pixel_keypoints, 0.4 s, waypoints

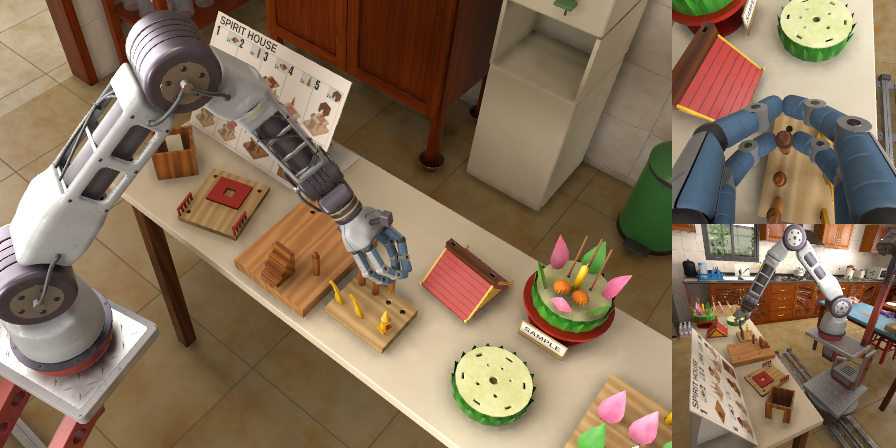R 118 91 1297, 61 72 33, -50 67 -55, 0, tips 18 -7 146, 18 6 146, -18 14 147, -18 -14 147. Base. Camera 1997, 1 -64 -77

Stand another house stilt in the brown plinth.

R514462485555521490551532490t500502499i500497499m500493498r500506498 B500500500
